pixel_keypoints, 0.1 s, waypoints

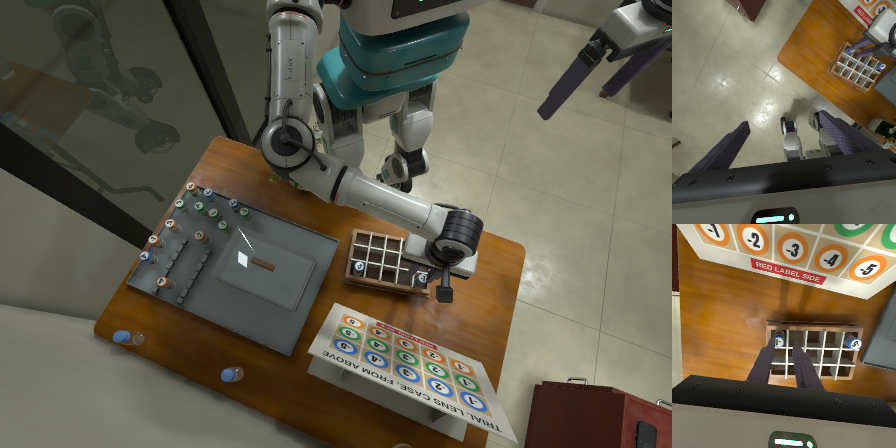R 191 112 781, 0 38 93, -95 -29 11, 32. L 422 -217 598, -1 37 93, -93 35 -15, 128. Base. Camera 852, 1 -37 -93

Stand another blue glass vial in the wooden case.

R577535490577565492555555492 L797222499706331500776293499 B499500500
